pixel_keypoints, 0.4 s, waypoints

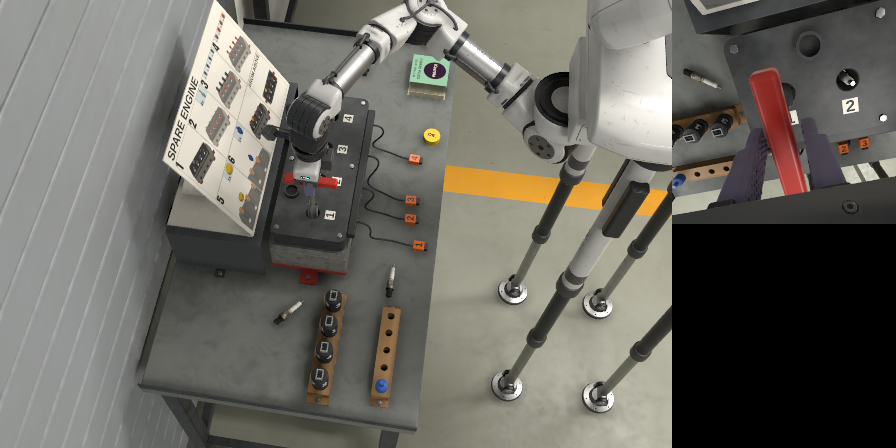R -51 -85 1643, 0 49 87, 15 -86 48, 30. Base. Camera 1681, 0 -48 -87

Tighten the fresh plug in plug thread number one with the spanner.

R468381503465465494475398512
